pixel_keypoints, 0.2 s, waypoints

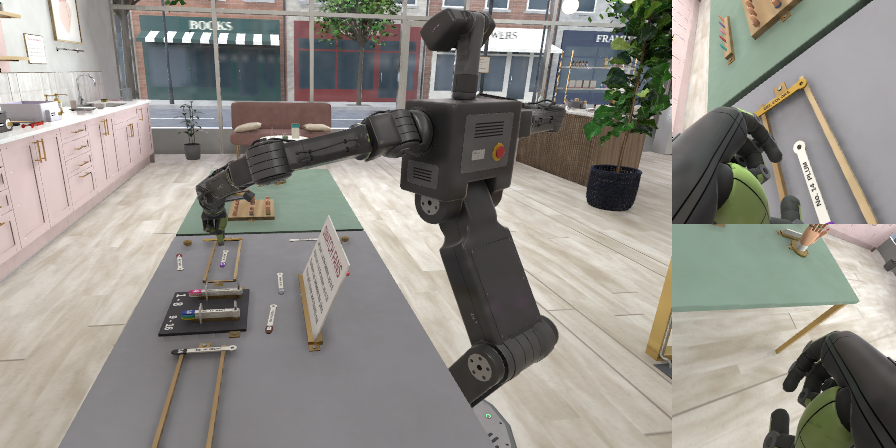R 377 -285 1785, -2 94 33, -75 -23 62, 8, tips 18 30 107, 18 63 108, 6 43 74, -10 41 66, -21 39 60. L -350 58 1398, -2 95 32, 21 31 -93, 20, tips 17 -21 107, 17 -70 108, 6 -43 74, -10 -40 66, -21 -39 59. Base. Camera 561, 2 -95 -32

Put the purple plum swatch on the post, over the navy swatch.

R597344500597391502592389498t500499500i500500500m500500500r500500500l501500499 L383468506386526510384521501t501491499i501505500m500500500r500500500l500500500 B500500500
